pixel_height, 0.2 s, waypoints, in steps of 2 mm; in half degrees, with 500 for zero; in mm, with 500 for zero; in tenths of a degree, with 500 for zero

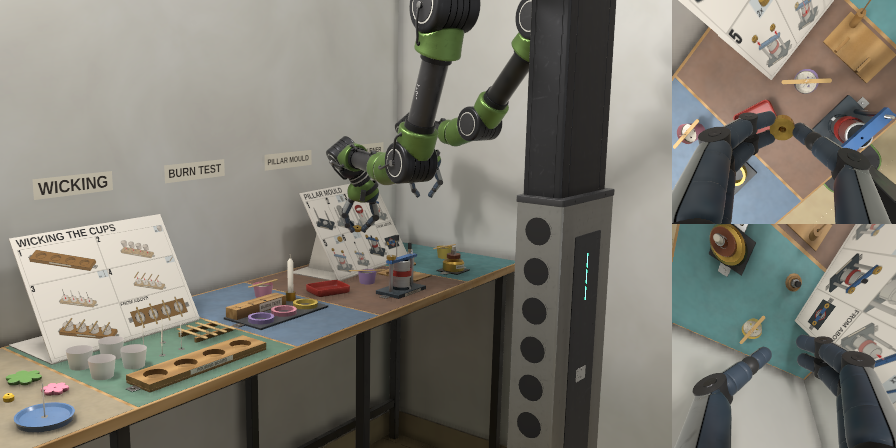R 300 387 2617, -6 99 12, -100 -7 2, 27, tips 0 -23 146, 12 22 146, -12 22 147. L 65 434 2247, -11 95 28, 99 12 -2, 17, tips 0 17 145, 12 -17 146, -12 -16 146. Base. Camera 1426, 0 19 98, 100 0 0

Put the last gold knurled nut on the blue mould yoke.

R424194515487488492501t500500500i500500500m500500500 L368226495488463484485t500488496i500510497m500509497 B500500500
